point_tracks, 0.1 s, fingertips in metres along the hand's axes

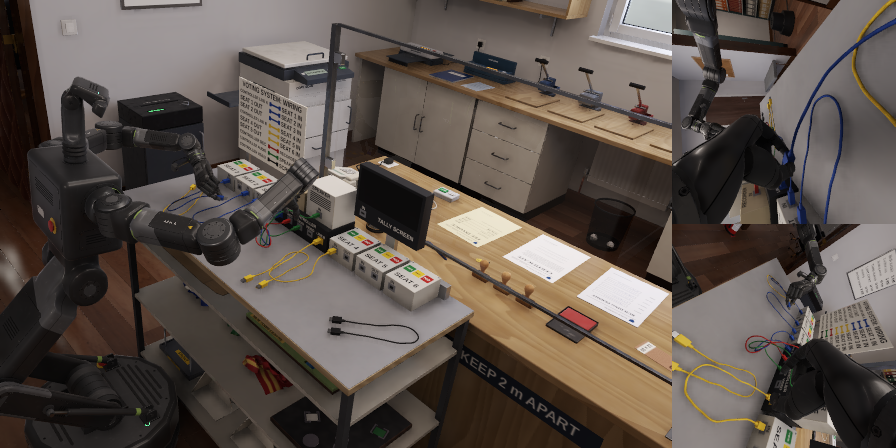R -139 -32 1801, 17 72 67, -66 -42 62, 20, tips 15 22 124, 15 72 125, 6 43 74, -10 40 66, -22 39 60. L -431 -102 2144, 64 68 35, 3 -48 88, 3, tips 15 -33 124, 16 -59 125, 7 -45 63, -10 -42 56, -22 -42 51. Base. Camera 1941, 9 -87 -49
0: (280.9, 182.5, 1.720)
1: (293.9, 215.1, 1.788)
2: (285.9, 209.8, 1.813)
3 thumb: (0.015, 0.022, 0.124)
4 index: (0.015, 0.072, 0.125)
5 middle: (0.006, 0.043, 0.074)
6 ring: (-0.010, 0.040, 0.066)
7 little: (-0.022, 0.039, 0.060)
10: (193.7, 171.9, 2.102)
11: (218.1, 193.9, 2.154)
12: (216.7, 196.7, 2.134)
13 thumb: (0.015, -0.033, 0.124)
14 index: (0.016, -0.059, 0.125)
15 middle: (0.007, -0.045, 0.063)
16 ring: (-0.010, -0.042, 0.056)
17 little: (-0.022, -0.042, 0.051)
base: (0.000, 0.000, 0.000)

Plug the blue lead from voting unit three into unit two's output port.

0: (280.8, 182.5, 1.720)
1: (293.9, 215.1, 1.788)
2: (285.9, 209.8, 1.813)
4 index: (0.015, 0.071, 0.125)
7 little: (-0.021, 0.039, 0.059)
10: (193.1, 170.6, 2.111)
11: (217.3, 191.0, 2.174)
12: (217.1, 193.4, 2.156)
13 thumb: (0.016, -0.050, 0.118)
14 index: (0.018, -0.043, 0.119)
15 middle: (0.007, -0.045, 0.062)
16 ring: (-0.011, -0.041, 0.057)
17 little: (-0.021, -0.041, 0.051)
